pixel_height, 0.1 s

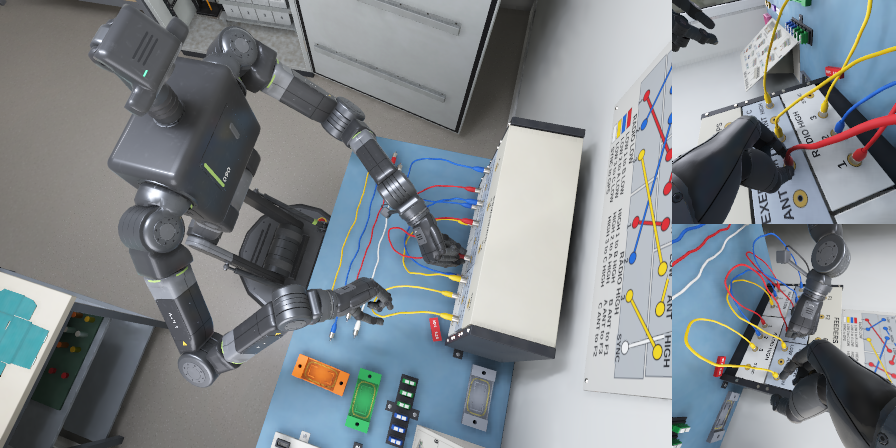R -3 913 119, 63 64 -44, 57 0 82, 12, tips 15 28 124, 15 66 125, 7 43 74, -10 40 66, -21 39 60. L 183 965 255, 88 44 -18, 19 1 98, 0, tips 13 -36 124, 16 -57 125, 7 -45 63, -10 -43 56, -22 -42 51. Base. Camera 1150, -11 93 34, 99 12 0

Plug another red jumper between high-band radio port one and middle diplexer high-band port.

R383312237500500500501t500500500i500500500m500500500r500500499l500500500 L465254185500499499499t505465482i506533482m500500500r499500500l500500501 B500500500
